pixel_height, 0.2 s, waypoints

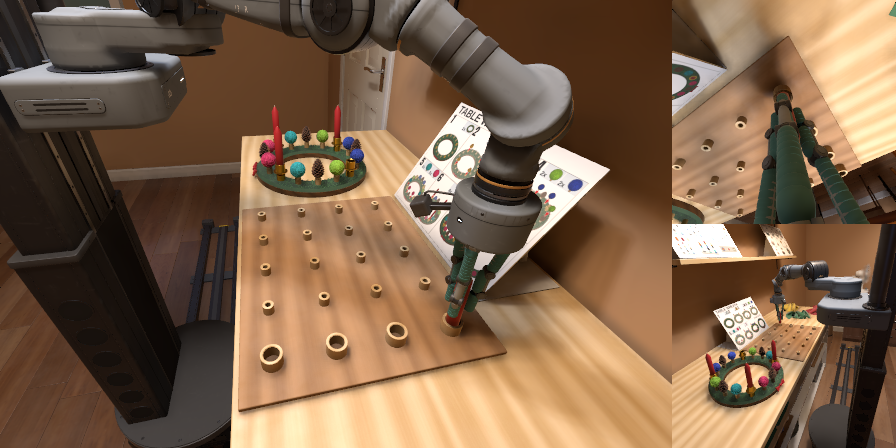R 207 382 345, 0 100 0, 36 0 -93, 21. Base. Camera 457, 2 56 83, 100 -3 0

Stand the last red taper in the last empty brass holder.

R458301076500500500495 B500500500
